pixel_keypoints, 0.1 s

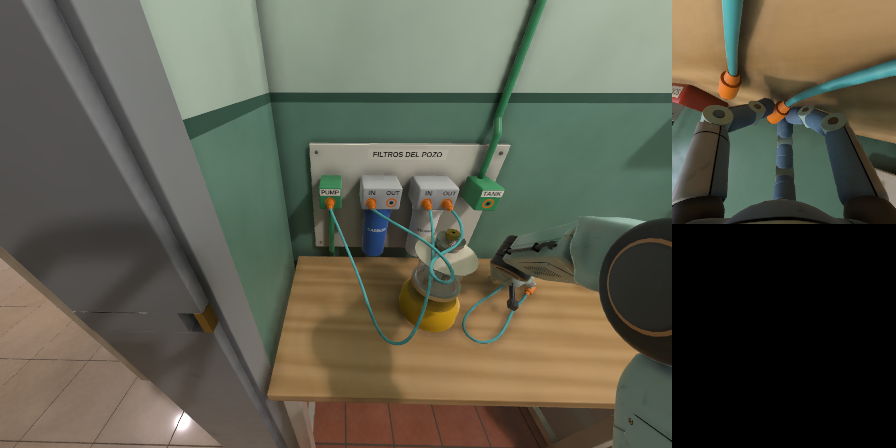R 514 152 669, 53 32 79, -63 -47 62, 11, tips 0 -20 145, 4 8 144, -10 7 147. Base. Camera 523, 0 -82 -57

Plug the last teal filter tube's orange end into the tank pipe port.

R678558475676572485669566475t500512494i499495499m505489495 B500500500
